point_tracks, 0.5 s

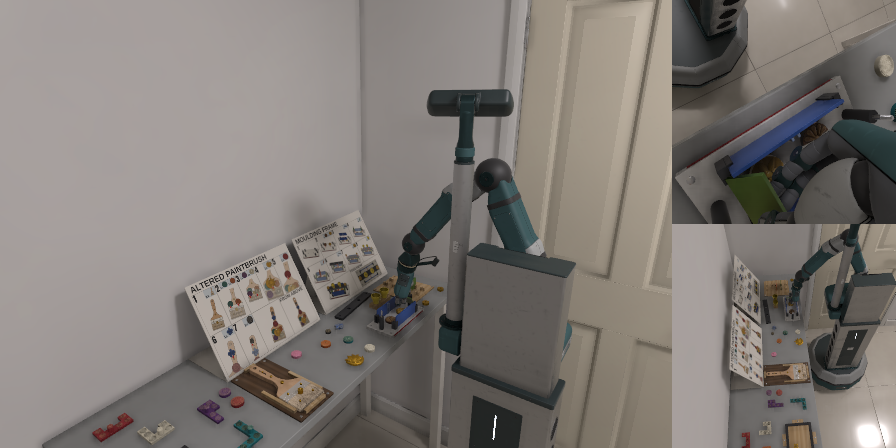R 242 257 1659, 10 46 88, -42 83 -38, 10, tips 15 35 124, 24 59 125, 7 60 125. Base. Camera 870, -3 -94 -33
0: (403.6, 283.4, 1.552)
1: (404.0, 291.2, 1.664)
2: (401.0, 298.6, 1.653)
3: (0.015, 0.035, 0.124)
4: (0.024, 0.059, 0.125)
5: (0.007, 0.060, 0.125)
base: (0.000, 0.000, 0.000)

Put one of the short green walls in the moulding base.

0: (405.7, 281.9, 1.562)
1: (406.2, 289.4, 1.674)
2: (403.1, 297.1, 1.663)
3: (0.015, 0.034, 0.124)
4: (0.024, 0.060, 0.125)
